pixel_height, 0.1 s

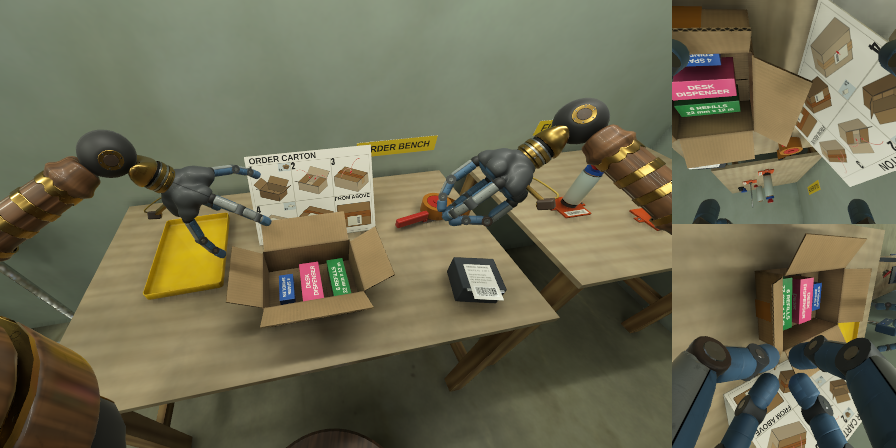R 263 426 465, -70 71 -13, -62 -50 60, 19, tips 0 -19 179, 20 0 179, 0 20 179, -20 0 179. L -252 473 517, 52 79 32, -78 29 56, 195, tips 0 110 179, 110 0 179, 0 -110 179, -110 0 179. Base. Head 9 45. Camera 730, 0 71 71, 100 0 0

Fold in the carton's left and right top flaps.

R444217289t500500500i500500501m500500500r500500501 L237212256t500500500i500500500m500500500r500500500 B500500500
